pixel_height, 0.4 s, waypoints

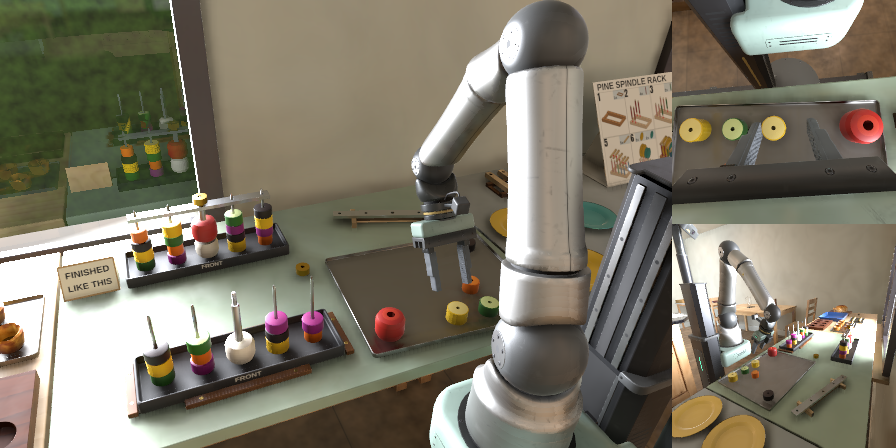R 223 618 780, 18 87 -47, -93 -1 -36, 55. Base. Camera 718, 0 53 85, 100 -1 0

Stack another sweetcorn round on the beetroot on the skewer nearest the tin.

R459286082500500500500
